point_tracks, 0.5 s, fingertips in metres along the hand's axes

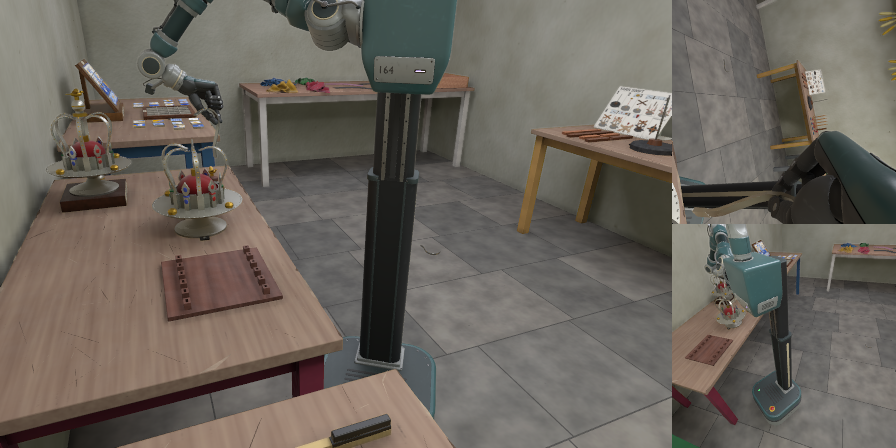R -348 -307 1316, 50 86 12, 58 -44 69, 0, tips 16 37 124, 17 52 126, 6 45 63, -10 43 56, -22 42 51. Base. Camera 1308, 3 -92 -40
0: (194.1, 81.6, 1.302)
1: (213.6, 119.1, 1.309)
2: (218.8, 117.2, 1.323)
3 thumb: (0.016, 0.037, 0.124)
4 index: (0.017, 0.052, 0.126)
5 middle: (0.006, 0.045, 0.063)
6 ring: (-0.010, 0.043, 0.056)
7 little: (-0.022, 0.042, 0.051)
base: (0.000, 0.000, 0.000)

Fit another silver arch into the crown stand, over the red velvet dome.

0: (196.4, 104.3, 1.341)
1: (214.7, 140.9, 1.348)
2: (219.9, 138.8, 1.362)
3 thumb: (0.017, 0.048, 0.120)
4 index: (0.018, 0.043, 0.123)
5 middle: (0.006, 0.045, 0.062)
6 ring: (-0.011, 0.042, 0.056)
7 little: (-0.021, 0.041, 0.052)
